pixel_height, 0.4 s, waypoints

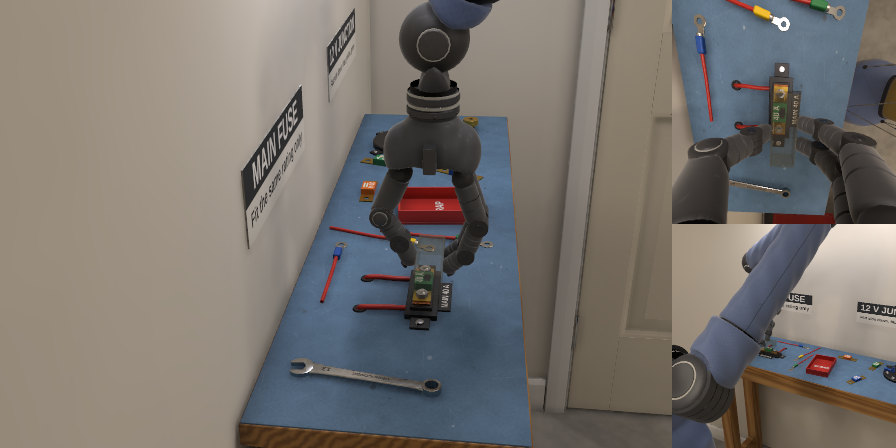R 100 475 883, 0 100 -1, 99 0 -17, 27, tips 0 -26 176, 15 24 178, -15 24 178. Camera 550, -1 44 90, 100 3 0

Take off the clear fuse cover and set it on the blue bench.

R477317072500500500485t500533484i500475490m500475490
